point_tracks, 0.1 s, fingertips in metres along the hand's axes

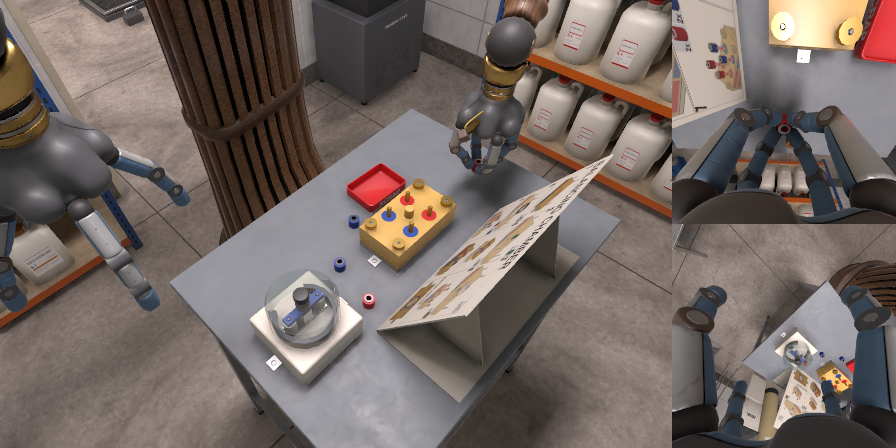R -288 24 570, 5 63 78, 72 -56 41, 195, tips 0 -110 179, 109 0 179, 0 109 179, -109 0 179. L 317 -138 1019, 5 63 77, -100 7 0, 18, tips 0 19 178, 19 1 179, 1 -18 178, -19 -1 178. Base. Camera 816, -5 -63 -78
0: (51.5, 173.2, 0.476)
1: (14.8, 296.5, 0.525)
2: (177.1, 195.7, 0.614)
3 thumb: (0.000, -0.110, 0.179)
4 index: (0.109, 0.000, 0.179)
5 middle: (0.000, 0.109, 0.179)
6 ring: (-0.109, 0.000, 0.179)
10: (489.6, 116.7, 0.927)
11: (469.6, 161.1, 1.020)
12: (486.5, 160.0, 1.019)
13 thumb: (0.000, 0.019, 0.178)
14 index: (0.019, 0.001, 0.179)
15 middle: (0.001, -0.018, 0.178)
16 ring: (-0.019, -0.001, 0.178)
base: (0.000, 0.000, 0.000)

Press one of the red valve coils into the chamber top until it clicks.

0: (51.2, 173.6, 0.476)
1: (14.7, 296.9, 0.525)
2: (177.0, 196.0, 0.614)
10: (474.4, 111.4, 0.893)
11: (458.8, 158.1, 0.985)
12: (469.1, 156.3, 0.987)
13 thumb: (0.000, 0.001, 0.167)
14 index: (-0.010, -0.002, 0.160)
15 middle: (-0.002, 0.007, 0.162)
16 ring: (0.008, 0.003, 0.161)
